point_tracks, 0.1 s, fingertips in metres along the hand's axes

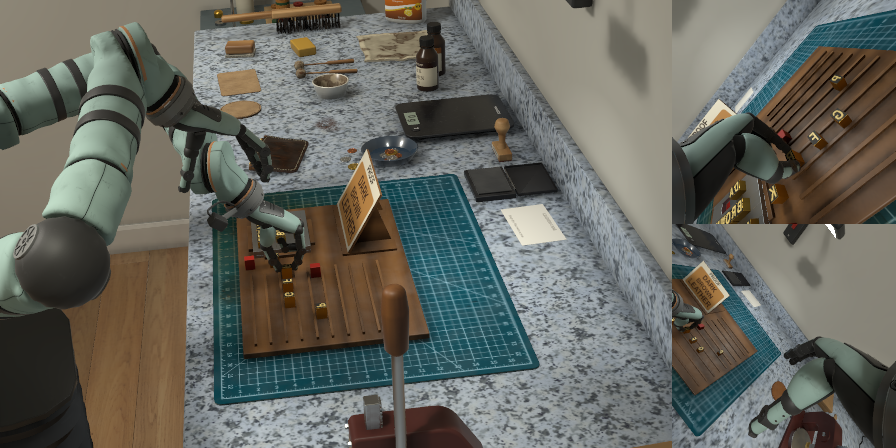R -140 -57 1399, 6 87 49, 96 -19 20, 81, tips 13 -10 103, 18 89 104, 3 90 105. L -78 64 1759, 6 87 49, -99 11 -8, 3, tips 13 -28 104, 13 -52 105, 6 -36 60. Base. Camera 952, -6 -87 -49
0: (211.4, 87.8, 1.340)
1: (182.9, 184.2, 1.388)
2: (262.0, 169.9, 1.409)
3 thumb: (0.013, -0.010, 0.103)
4 index: (0.018, 0.089, 0.104)
5 middle: (0.003, 0.090, 0.105)
10: (278.6, 196.3, 1.700)
11: (277.7, 264.6, 1.758)
12: (292.4, 262.9, 1.759)
13 thumb: (0.013, -0.028, 0.104)
14 index: (0.013, -0.052, 0.105)
15 middle: (0.006, -0.036, 0.060)
base: (0.000, 0.000, 0.000)

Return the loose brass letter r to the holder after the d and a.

0: (211.0, 87.7, 1.340)
1: (182.7, 184.2, 1.388)
2: (261.7, 169.8, 1.409)
10: (278.1, 185.3, 1.694)
11: (278.3, 254.0, 1.752)
12: (291.0, 252.5, 1.753)
13 thumb: (0.014, -0.041, 0.100)
14 index: (0.015, -0.040, 0.101)
15 middle: (0.006, -0.036, 0.058)
